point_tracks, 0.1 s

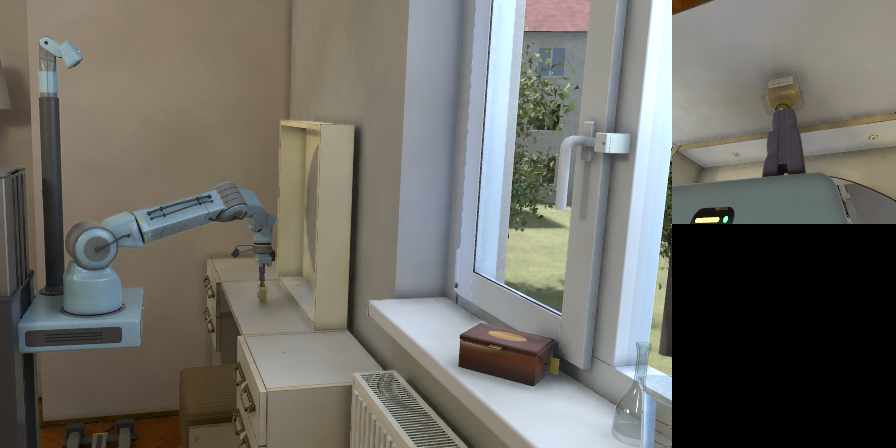R -257 185 2348, -3 99 16, -26 -16 95, 0. Base. Camera 1396, 3 -99 -16
0: (261.3, 242.3, 2.328)
1: (261.5, 276.9, 2.338)
2: (260.6, 275.6, 2.357)
base: (0.000, 0.000, 0.000)

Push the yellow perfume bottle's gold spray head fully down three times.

0: (261.6, 242.3, 2.328)
1: (261.7, 277.0, 2.337)
2: (260.8, 275.6, 2.357)
